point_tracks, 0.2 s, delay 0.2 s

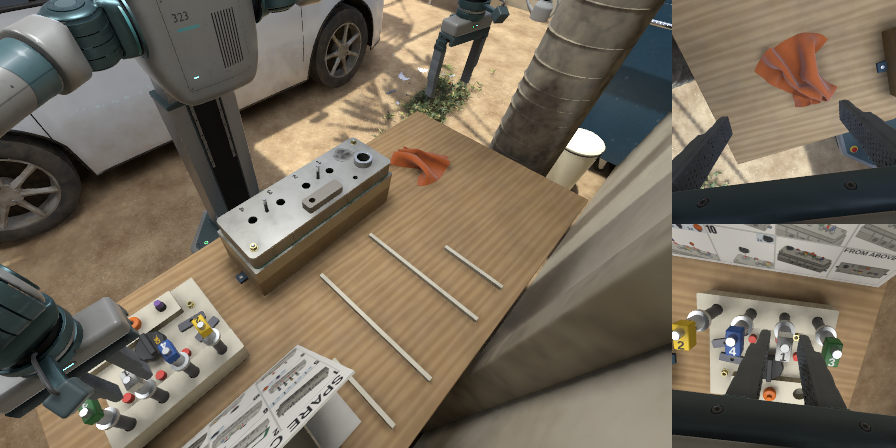R -307 232 464, -2 61 79, -73 53 -43, 32. L 308 -383 860, -1 61 79, -83 43 -35, 128. Base. Camera 1482, 1 -61 -79
0: (76.6, 357.6, 0.370)
1: (145.2, 367.1, 0.476)
2: (109.2, 393.4, 0.453)
10: (462.0, 35.9, 0.765)
11: (427.8, 91.1, 0.834)
12: (465.9, 76.1, 0.885)
base: (0.000, 0.000, 0.000)

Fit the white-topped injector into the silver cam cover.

0: (90.9, 364.4, 0.396)
1: (153.6, 372.4, 0.502)
2: (119.9, 397.2, 0.480)
10: (462.0, 35.9, 0.765)
11: (427.8, 91.0, 0.834)
12: (465.9, 76.1, 0.885)
